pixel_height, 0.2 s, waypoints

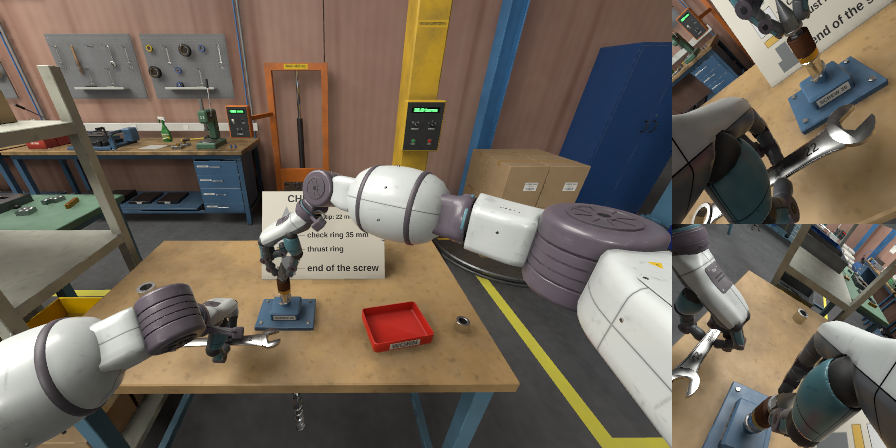R -141 430 558, -1 100 1, -99 -1 11, 7, tips 22 39 152, 24 77 154, 9 55 78. L -256 543 420, -5 100 2, 6 2 -100, 6, tips 25 -39 133, 26 -77 135, 9 -55 79. Base. Camera 594, 0 47 88, 100 0 0

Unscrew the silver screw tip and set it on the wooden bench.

R281269165500458500493t503519494i503480493m500499501 L226344053500502500494t501490496i502510496m500500500 B500500500
